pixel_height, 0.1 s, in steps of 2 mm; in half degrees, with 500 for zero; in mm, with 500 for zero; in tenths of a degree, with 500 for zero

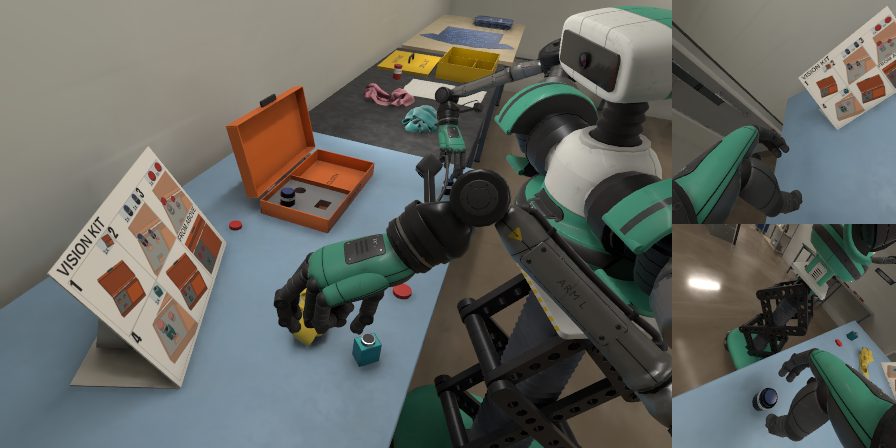R 397 623 1216, 1 100 -1, 14 -1 -99, 55, tips 15 11 124, 24 82 126, 6 82 125, -10 40 66, -21 39 60. L 14 377 348, -14 99 -1, 99 14 4, 56, tips 15 -11 124, 24 -82 125, 6 -83 125, -10 -40 66, -21 -39 60. Base. Camera 1555, 4 57 82, 100 -6 0

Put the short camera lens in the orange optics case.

R450171463500500500499t500503500i500498500m500498500r500500500l500500500 L326319589500500500499t500500500i500499500m500500500r500500500l500500499
